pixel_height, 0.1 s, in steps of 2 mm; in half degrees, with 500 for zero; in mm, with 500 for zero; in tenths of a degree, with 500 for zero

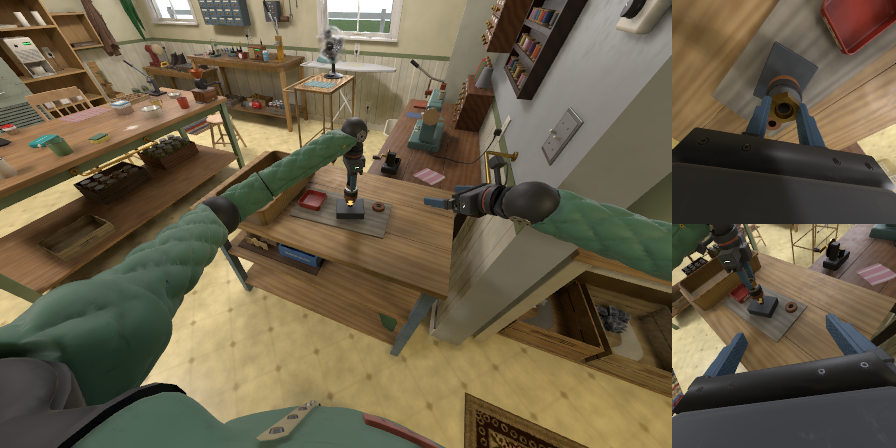R 307 398 507, -39 50 77, 89 0 45, 110. L 59 524 741, 0 100 0, -22 0 97, 35. Base. Camera 1487, 0 71 70, 100 0 0

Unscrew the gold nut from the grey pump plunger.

R444194544 L350183482500482500466 B500500500
